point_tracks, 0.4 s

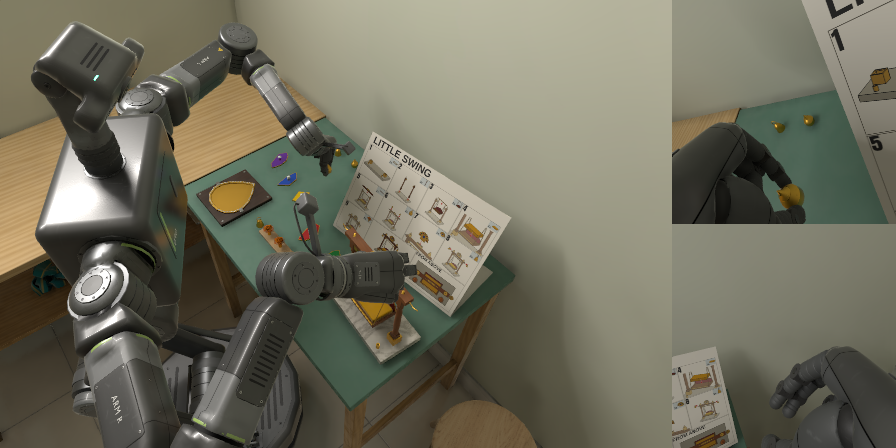R 82 71 818, 22 10 97, 98 -5 -21, 22, tips 15 28 125, 24 65 126, 7 65 125, -10 40 66, -22 39 60. L -25 -155 1361, 0 64 77, -30 74 -61, 7, tips 16 -32 124, 15 -64 125, 7 -45 63, -10 -43 56, -22 -42 51. Base. Camera 1110, 0 -63 -77
0: (374.5, 263.8, 0.701)
1: (372.0, 266.0, 0.822)
2: (397.0, 265.1, 0.813)
3: (0.015, 0.028, 0.125)
4: (0.024, 0.065, 0.126)
5: (0.007, 0.065, 0.125)
6: (-0.010, 0.040, 0.066)
7: (-0.022, 0.039, 0.060)
10: (325.2, 133.6, 1.268)
11: (324.4, 170.5, 1.353)
12: (327.5, 164.0, 1.369)
13: (0.016, -0.032, 0.124)
14: (0.015, -0.064, 0.125)
15: (0.007, -0.045, 0.063)
16: (-0.010, -0.043, 0.056)
17: (-0.022, -0.042, 0.051)
base: (0.000, 0.000, 0.000)

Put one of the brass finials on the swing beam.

0: (374.8, 264.2, 0.701)
1: (372.2, 266.2, 0.822)
2: (397.2, 265.3, 0.813)
7: (-0.021, 0.039, 0.060)
10: (346.5, 143.6, 1.190)
11: (344.0, 180.9, 1.277)
12: (347.7, 176.2, 1.288)
13: (0.016, -0.042, 0.121)
14: (0.016, -0.055, 0.122)
15: (0.006, -0.045, 0.063)
